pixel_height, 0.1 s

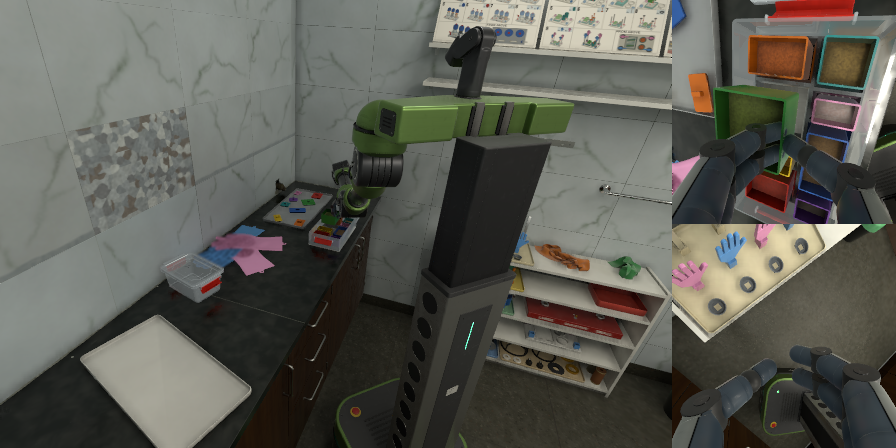R 721 678 1592, 31 94 -17, 60 -33 -73, 12, tips 0 -15 145, 12 14 147, -12 14 146. L 52 763 1549, -31 94 13, 89 33 -31, 0, tips 0 7 144, 12 -6 146, -12 -6 146. Base. Camera 866, 3 46 89, 100 -6 0

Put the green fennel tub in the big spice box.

R474202189500500500501t500499501i500500500m500500500 L336221067500501500500t500477487i500524486m500523487 B500500500
